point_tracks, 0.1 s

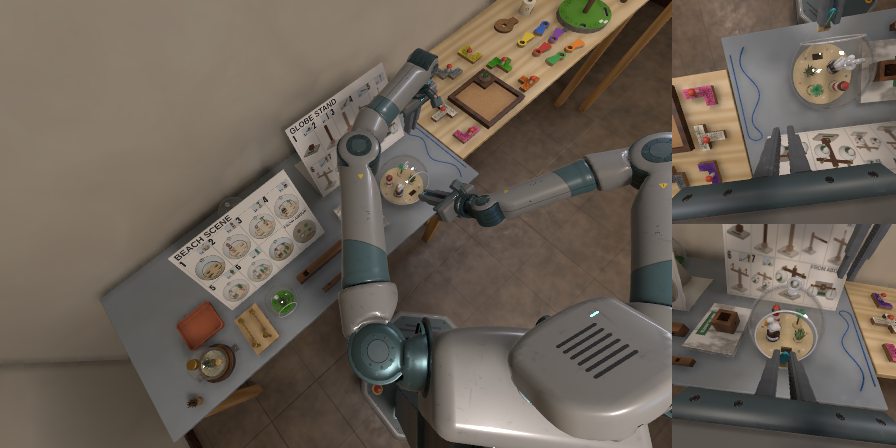R 301 -97 1077, -40 -23 89, 76 -62 18, 16. L 255 -333 1103, 9 36 93, -76 63 -17, 13. Base. Camera 1898, -9 -37 -93
0: (449.6, 200.5, 0.971)
1: (420.4, 197.6, 1.074)
2: (428.0, 191.1, 1.081)
10: (413.7, 101.4, 0.992)
11: (405.5, 129.1, 1.100)
12: (412.4, 123.6, 1.106)
base: (0.000, 0.000, 0.000)

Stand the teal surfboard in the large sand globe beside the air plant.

0: (441.9, 194.3, 0.988)
1: (415.5, 190.5, 1.092)
2: (419.7, 186.9, 1.096)
10: (413.7, 101.4, 0.992)
11: (405.4, 129.1, 1.100)
12: (412.3, 123.7, 1.106)
